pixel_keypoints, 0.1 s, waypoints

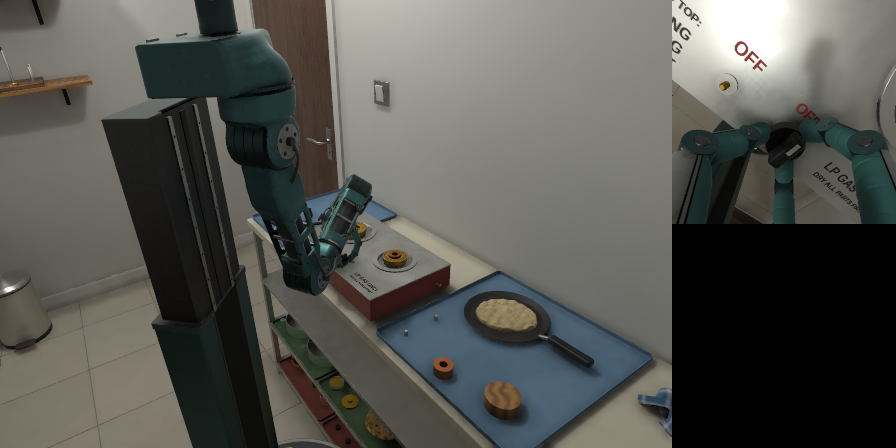R 16 100 1300, 6 89 45, 73 27 -63, 28, tips 0 -21 152, 21 12 152, -19 11 152. Base. Camera 789, -7 -89 -46

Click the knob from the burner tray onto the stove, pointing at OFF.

R502496501500549497509554505t501525488i470479478m530484479 B500500500
